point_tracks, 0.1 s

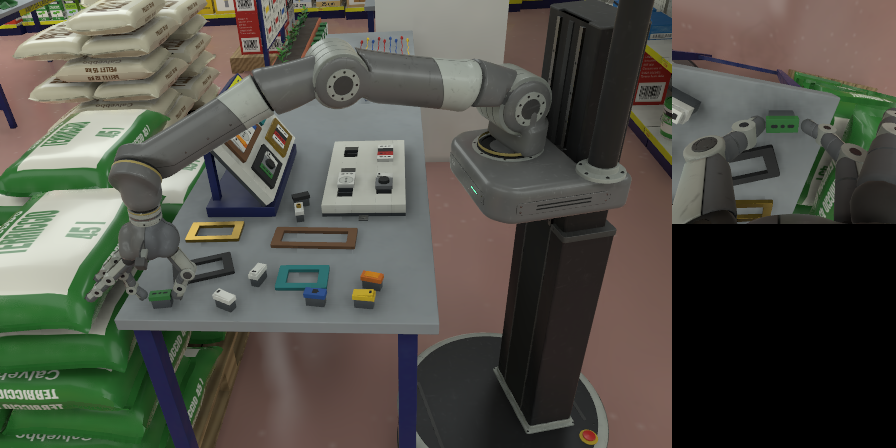R -366 137 1175, -4 84 54, -100 0 -7, 48, tips 0 -38 175, 30 125 157, 0 34 178, -30 125 157. Base. Camera 773, -7 -83 -55
0: (149.4, 241.8, 1.110)
1: (174.4, 289.3, 1.178)
2: (140.8, 289.7, 1.173)
3: (0.000, -0.038, 0.175)
4: (0.030, 0.125, 0.157)
5: (0.000, 0.034, 0.178)
6: (-0.030, 0.125, 0.157)
base: (0.000, 0.000, 0.000)

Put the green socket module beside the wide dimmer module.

0: (150.0, 242.5, 1.111)
1: (173.1, 289.9, 1.179)
2: (143.1, 290.3, 1.174)
3: (0.000, -0.034, 0.175)
4: (0.030, 0.124, 0.157)
5: (0.000, 0.029, 0.178)
